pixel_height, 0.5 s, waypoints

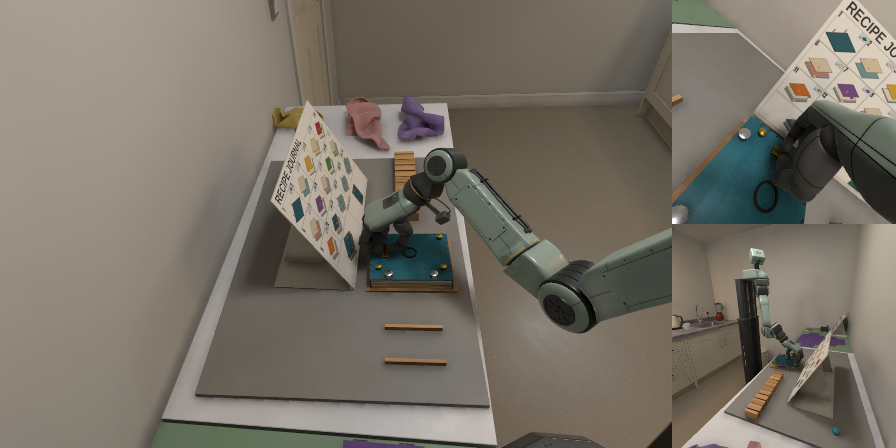R 50 765 741, -3 100 0, -100 -3 5, 1, tips 22 40 129, 24 67 131, 8 53 82, -14 50 73. Base. Camera 817, -6 67 74, 100 8 0

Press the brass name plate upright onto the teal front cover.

R383252044500500500499t502513494i502489493m500500500r500500499
